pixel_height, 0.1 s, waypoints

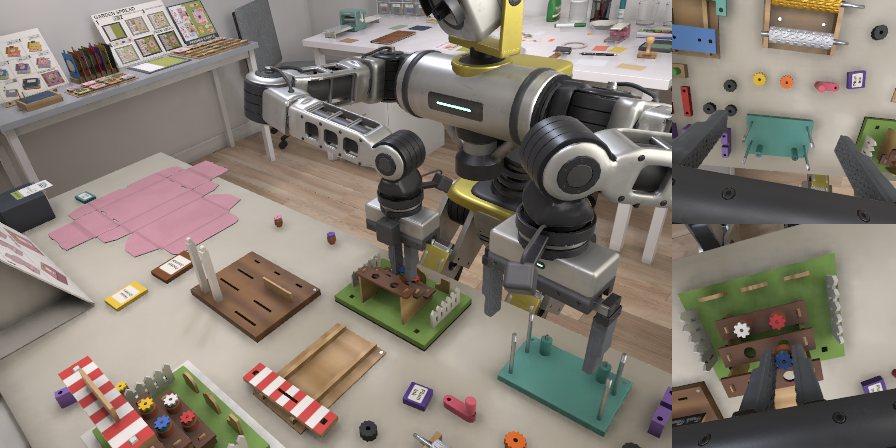R 53 524 660, 0 100 0, 72 0 -70, 17. L 176 419 401, 0 100 0, -63 0 78, 110. Base. Camera 617, -6 54 84, 99 12 0

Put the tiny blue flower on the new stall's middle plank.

R403271088500500500483 L538329198500500500500 B500500500
